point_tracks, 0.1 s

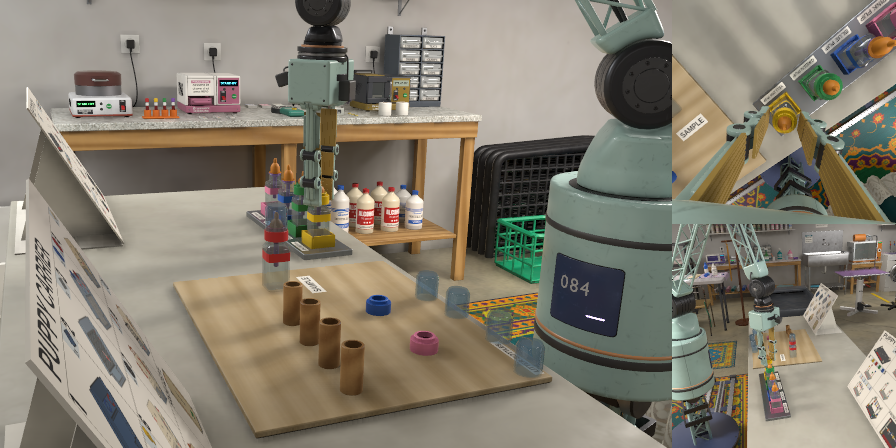R -32 -65 1363, -3 96 26, 39 -23 89, 46. Base. Camera 418, 3 -96 -26
0: (319.7, 124.8, 1.331)
1: (310.9, 192.0, 1.333)
2: (325.2, 185.4, 1.392)
base: (0.000, 0.000, 0.000)

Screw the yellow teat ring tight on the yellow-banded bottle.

0: (319.7, 124.8, 1.332)
1: (315.0, 192.4, 1.332)
2: (321.4, 185.0, 1.395)
